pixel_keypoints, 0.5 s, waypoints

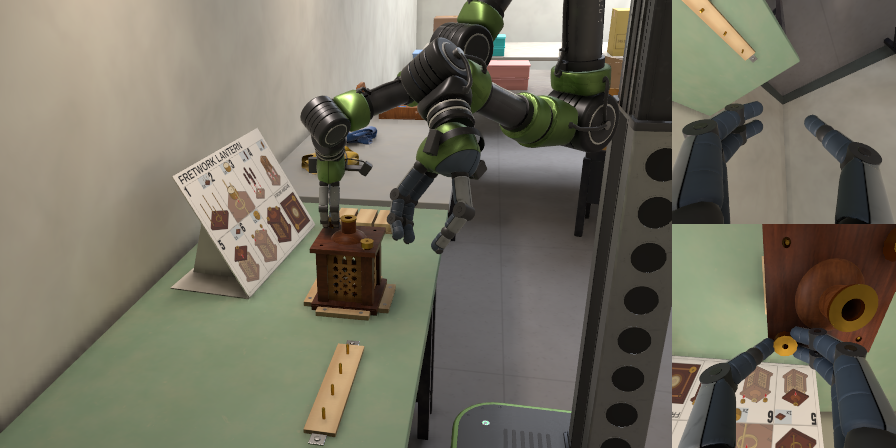R -8 -12 1357, 1 93 37, -12 37 -92, 17, tips 0 -18 145, 12 16 146, -12 16 146. L 113 15 842, -31 95 -1, 62 20 -76, 46, tips 0 32 146, 12 -31 146, -12 -31 147. Base. Camera 1441, -3 -93 -38

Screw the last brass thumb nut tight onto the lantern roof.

R495409499500490488491491511t500505498i500496499m500498500 L613387500604524498566507502t500500500i500501500m500500500 B501501500
